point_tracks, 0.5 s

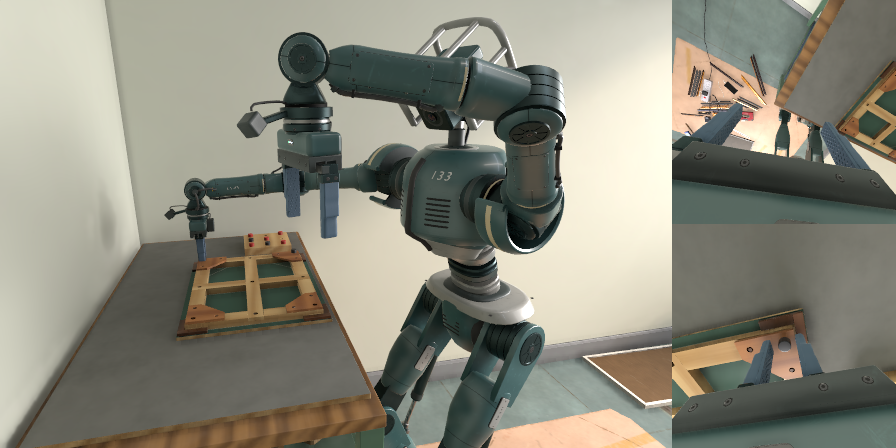R -417 97 1356, 2 96 27, -22 -26 94, 32. L -37 -9 615, 1 96 28, -47 -24 85, 110. Base. Camera 529, -1 -96 -28
0: (197.3, 216.9, 1.323)
1: (200.6, 256.9, 1.331)
2: (201.8, 251.3, 1.381)
10: (306.0, 130.1, 0.581)
11: (291.1, 207.1, 0.670)
12: (329.6, 228.4, 0.559)
base: (0.000, 0.000, 0.000)

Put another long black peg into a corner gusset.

0: (211.7, 205.0, 1.372)
1: (214.9, 243.7, 1.380)
2: (215.5, 238.8, 1.429)
10: (306.1, 130.1, 0.581)
11: (291.2, 207.1, 0.670)
12: (329.7, 228.4, 0.559)
